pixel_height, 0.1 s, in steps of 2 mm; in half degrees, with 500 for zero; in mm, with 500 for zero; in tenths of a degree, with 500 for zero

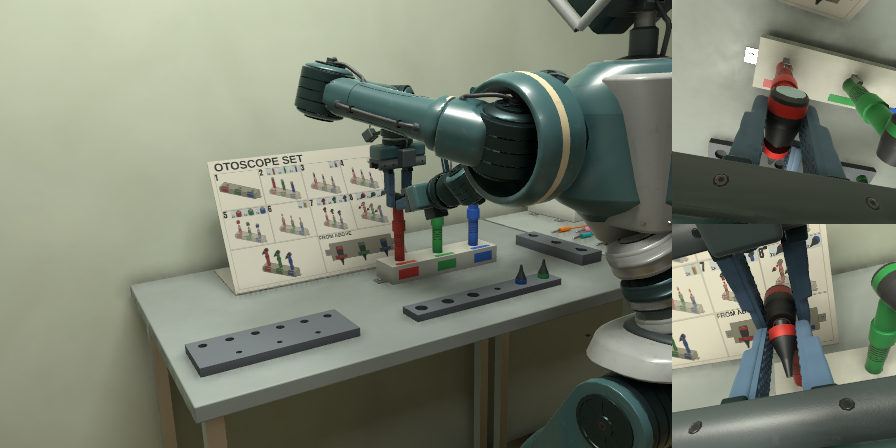R 135 276 1237, -42 33 84, 89 -1 45, 21. L 119 275 1268, -1 100 2, 89 0 45, 27. Base. Camera 1248, -1 24 97, 100 5 0

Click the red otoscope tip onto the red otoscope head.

R407201488502501501479 L398201485498500499473 B500500500
